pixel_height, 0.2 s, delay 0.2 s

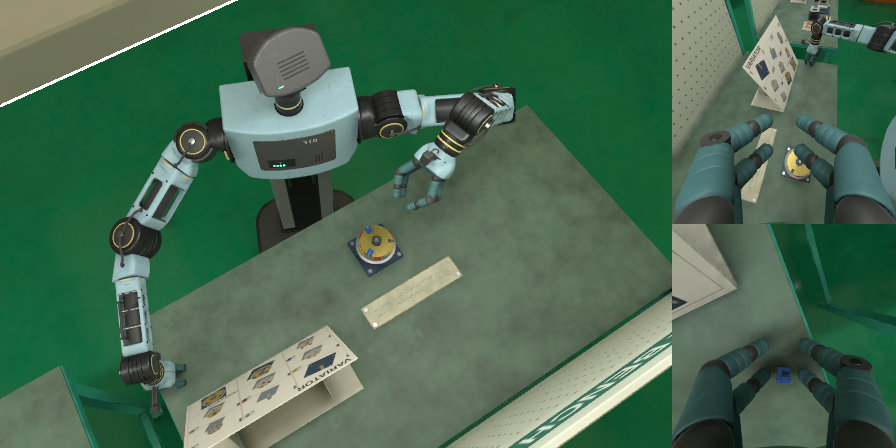R -464 1448 178, 0 100 1, -99 0 -14, 29, tips 19 -22 131, 19 23 131, -19 23 131, -19 -23 131. L 136 1046 507, -54 65 -53, -70 0 72, 23, tips 18 20 131, 19 -20 131, -19 -20 131, -19 20 131. Base. Camera 1463, -2 92 39, 100 2 0

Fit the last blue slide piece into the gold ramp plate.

R169379014499500500495t500505500i500495500m500495500r500505500 L406198417500500500499t500500500i500500500m500500500r500499499 B500500500
